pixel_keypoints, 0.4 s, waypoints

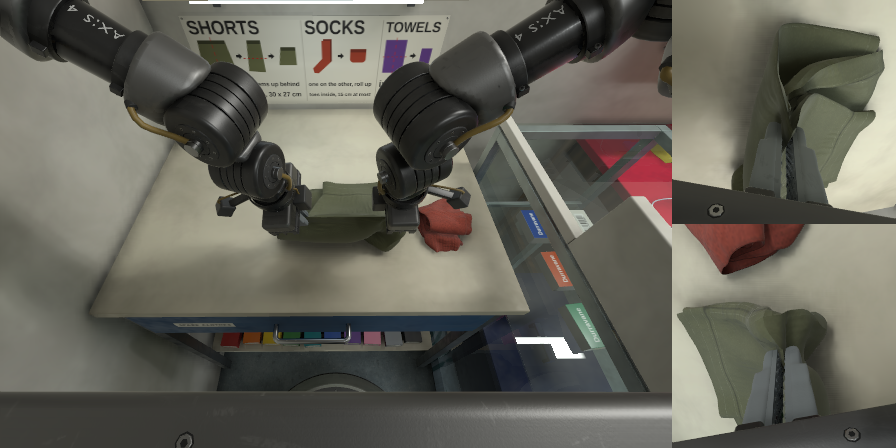R 112 -14 557, 7 31 95, 1 95 -31, 4. L -68 -12 558, 22 29 93, -1 -95 30, 6. Base. Head 0 54. Camera 696, 0 -58 -81

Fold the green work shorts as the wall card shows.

R564502500555519500556533504 L441496513465513510465527515 B500500500 E500500
